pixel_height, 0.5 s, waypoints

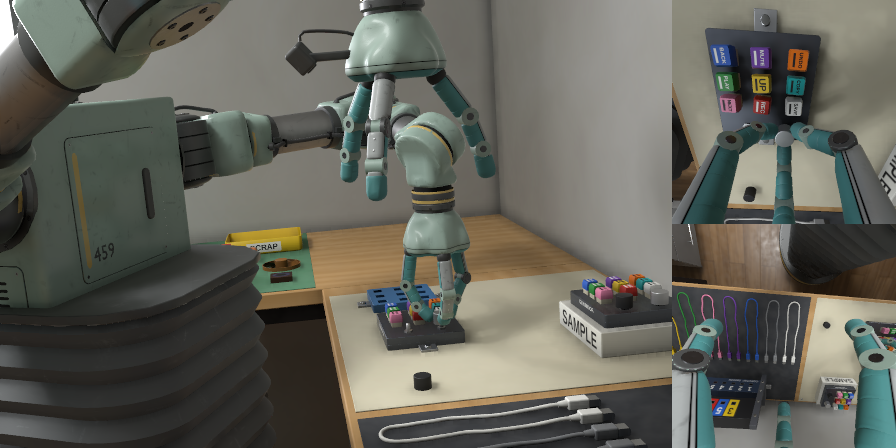R 58 88 727, 0 100 0, 36 0 93, 142, tips 0 -82 147, 71 41 147, -71 41 147. L 121 331 1044, 0 100 0, 80 0 61, 17, tips 0 17 147, 14 -8 146, -14 -8 146. Base. Camera 374, -2 18 98, 100 9 0

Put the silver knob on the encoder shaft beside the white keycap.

R402172286 L440314038500500500501t500502500i501499500m499499500 B500500500
